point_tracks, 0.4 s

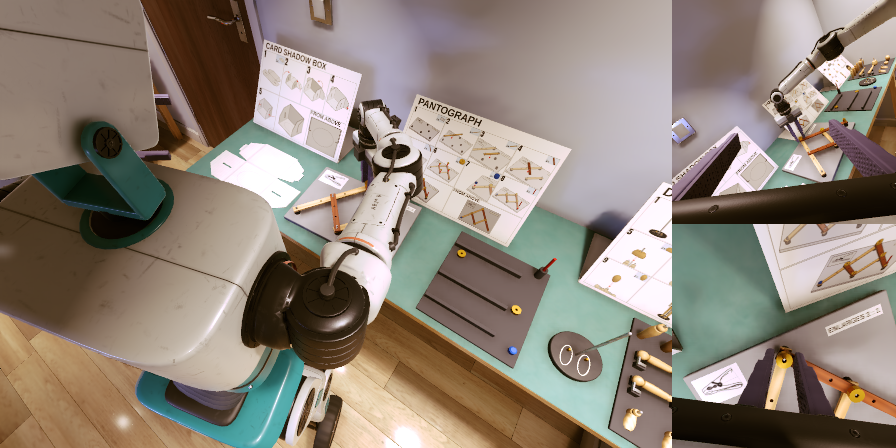R 102 -132 1025, 4 57 82, 43 73 -53, 29. L -373 -211 700, 97 -7 23, 14 95 -27, 128. Base. Camera 835, -4 -56 -82
0: (368.8, 153.2, 0.926)
1: (363.6, 176.4, 1.038)
2: (371.0, 186.5, 1.012)
10: (100.3, 126.2, 0.673)
11: (162.8, 156.4, 0.680)
12: (163.4, 97.1, 0.721)
base: (0.000, 0.000, 0.000)

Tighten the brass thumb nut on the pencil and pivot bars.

0: (369.2, 152.9, 0.926)
1: (362.1, 179.3, 1.030)
2: (372.8, 182.8, 1.020)
10: (100.2, 126.2, 0.673)
11: (162.8, 156.3, 0.680)
12: (163.2, 96.9, 0.720)
